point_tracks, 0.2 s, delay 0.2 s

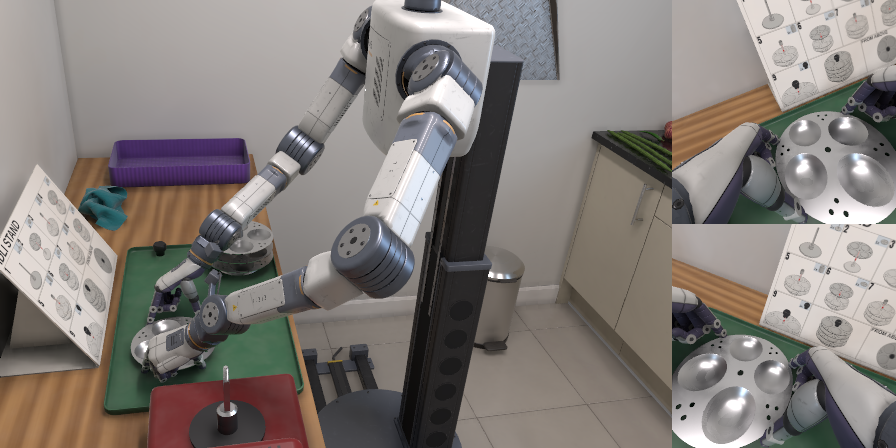R -350 212 1339, 1 99 14, -98 4 -20, 66, tips 13 -8 124, 14 102 125, 7 43 74, -10 40 65, -21 39 59. L -322 280 1215, -13 65 75, 98 -4 20, 66, tips 12 8 124, 14 -101 125, 6 -44 74, -10 -41 66, -21 -39 59. Base. Camera 862, 6 -88 -48
0: (171.6, 266.4, 1.321)
1: (194.4, 319.0, 1.347)
2: (153.8, 321.8, 1.330)
3: (0.013, -0.008, 0.124)
4: (0.014, 0.102, 0.125)
5: (0.007, 0.043, 0.074)
6: (-0.010, 0.040, 0.065)
7: (-0.021, 0.039, 0.059)
10: (167.1, 333.1, 1.126)
11: (194.0, 362.6, 1.224)
12: (149.2, 366.5, 1.207)
13: (0.012, 0.008, 0.124)
14: (0.014, -0.101, 0.125)
15: (0.006, -0.044, 0.074)
16: (-0.010, -0.041, 0.066)
17: (-0.021, -0.039, 0.059)
base: (0.000, 0.000, 0.000)

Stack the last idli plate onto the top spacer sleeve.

0: (171.8, 266.6, 1.320)
1: (190.1, 319.7, 1.343)
2: (158.8, 321.9, 1.330)
3: (0.016, 0.002, 0.126)
4: (0.015, 0.092, 0.127)
5: (0.007, 0.043, 0.068)
6: (-0.010, 0.040, 0.061)
7: (-0.020, 0.040, 0.055)
10: (167.0, 332.5, 1.127)
11: (188.4, 362.3, 1.224)
12: (154.8, 365.1, 1.211)
13: (0.016, -0.003, 0.126)
14: (0.016, -0.090, 0.127)
15: (0.006, -0.044, 0.069)
16: (-0.010, -0.041, 0.061)
17: (-0.021, -0.039, 0.055)
